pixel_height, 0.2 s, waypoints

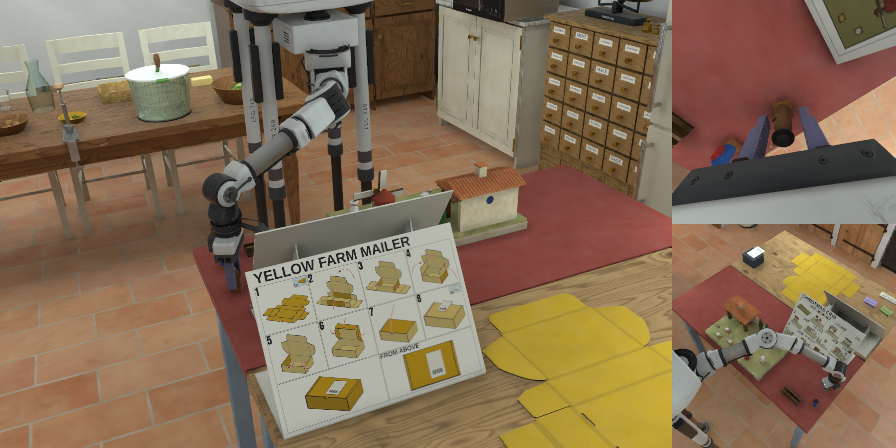R -281 812 1327, 0 100 0, -6 0 -100, 42. Base. Camera 847, -2 46 89, 100 5 0

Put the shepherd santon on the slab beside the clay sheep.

R233277035500500500460 B500500500
